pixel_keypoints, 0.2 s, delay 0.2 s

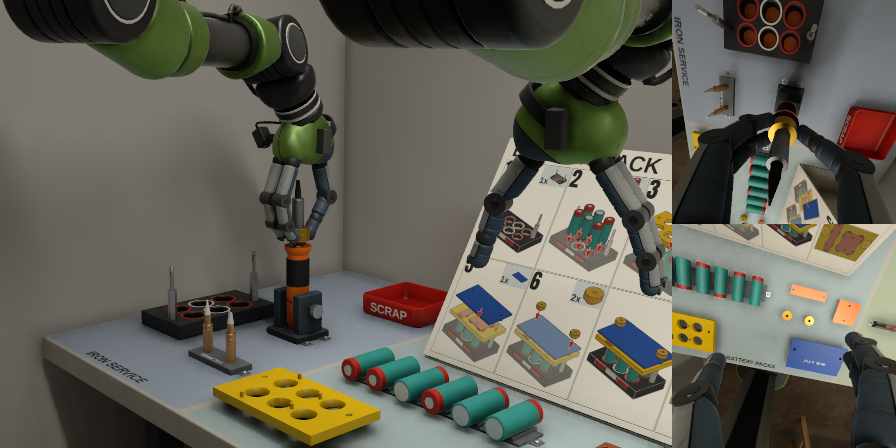R 191 32 745, 1 97 24, 87 10 -48, 126, tips 0 -75 146, 12 74 147, -12 74 147. L -49 6 1155, -7 99 14, 68 -5 74, 22, tips 0 21 145, 12 -18 147, -12 -19 147. Base. Camera 1178, 1 -98 -20

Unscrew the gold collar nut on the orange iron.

R731343500643539500814572500 L470369494483508490440504507t500507500i500492500m500493500 B500500500
